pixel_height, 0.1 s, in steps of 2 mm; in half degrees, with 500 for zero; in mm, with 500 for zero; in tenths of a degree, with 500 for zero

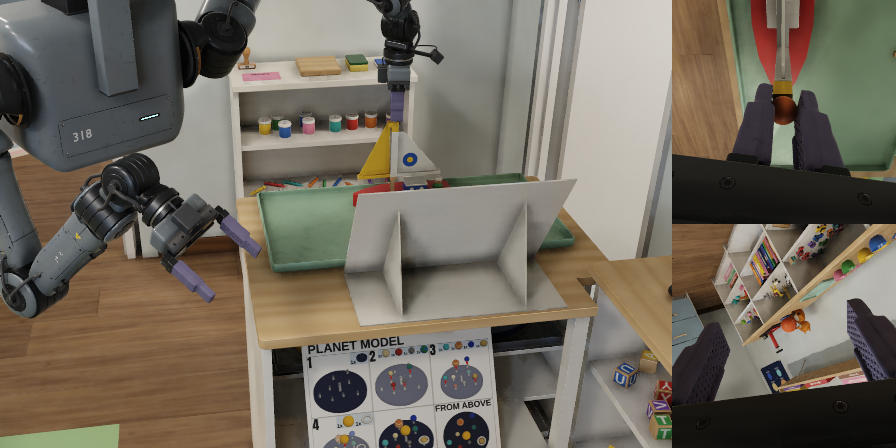R -158 701 1133, 75 54 -38, 61 -32 72, 94. L 141 747 1894, 0 100 0, -2 0 -100, 20. Base. Camera 1746, 0 48 88, 100 0 0

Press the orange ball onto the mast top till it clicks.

R229269523 L396112500500500500480 B500500500
